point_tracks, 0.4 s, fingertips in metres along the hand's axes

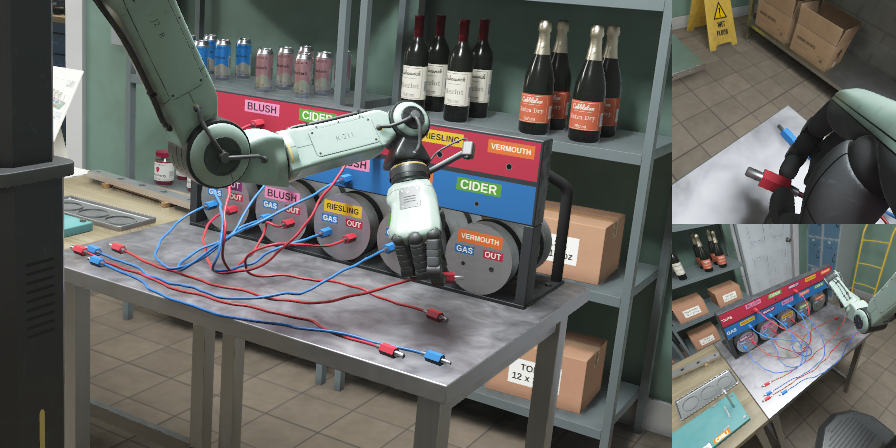R 164 92 1542, 25 93 28, -19 33 -92, 2, tips 22 39 129, 25 69 131, 8 52 84, -13 49 75. Base. Camera 558, 7 -96 -25
0: (421.4, 210.5, 1.508)
1: (439.5, 278.4, 1.552)
2: (438.2, 283.9, 1.532)
3 thumb: (0.022, 0.039, 0.129)
4 index: (0.025, 0.069, 0.131)
5 middle: (0.008, 0.052, 0.084)
6 ring: (-0.013, 0.049, 0.075)
base: (0.000, 0.000, 0.000)

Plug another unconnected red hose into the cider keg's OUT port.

0: (415.3, 193.8, 1.553)
1: (429.8, 255.2, 1.614)
2: (431.8, 260.9, 1.596)
3 thumb: (0.023, 0.044, 0.127)
4 index: (0.025, 0.065, 0.130)
5 middle: (0.008, 0.052, 0.085)
